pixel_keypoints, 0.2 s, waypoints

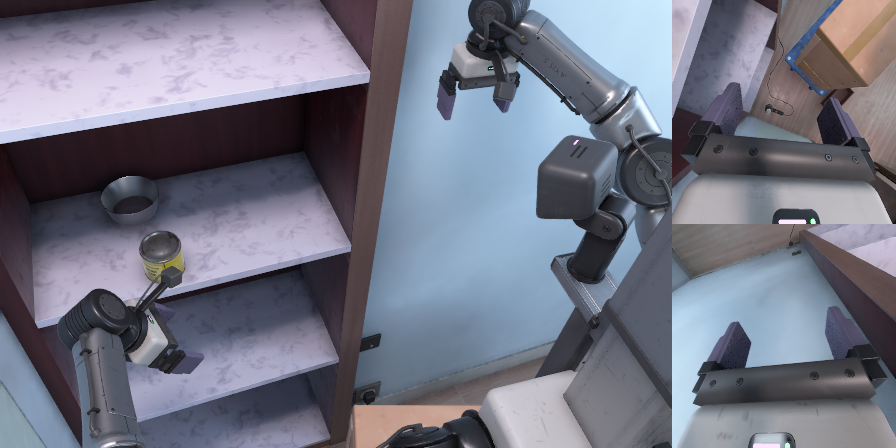R 230 -200 1023, -6 69 73, -96 16 -23, 94. L -262 191 1010, 46 30 84, 58 61 -53, 94. Base. Camera 915, 5 -69 -73

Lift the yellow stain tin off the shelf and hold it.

R653223500 L273645523349669533309610520 B500500500
